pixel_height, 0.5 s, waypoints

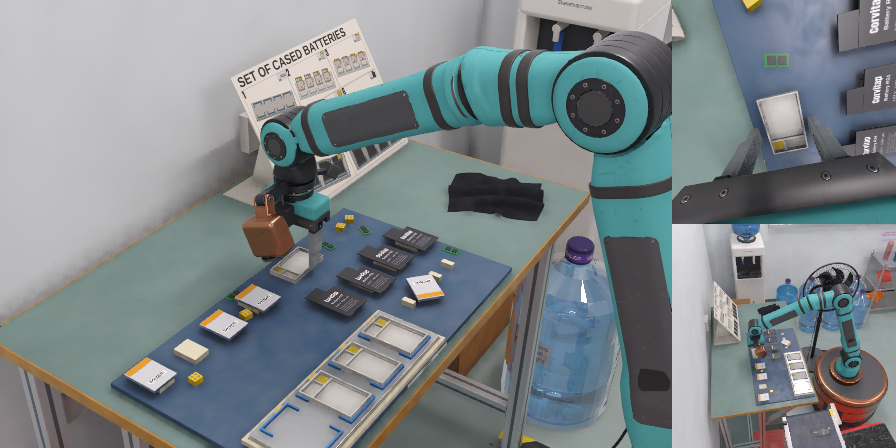R -66 822 1223, 0 100 0, 84 0 -54, 63. Camera 863, 0 53 85, 100 0 0

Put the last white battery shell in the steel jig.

R296258028
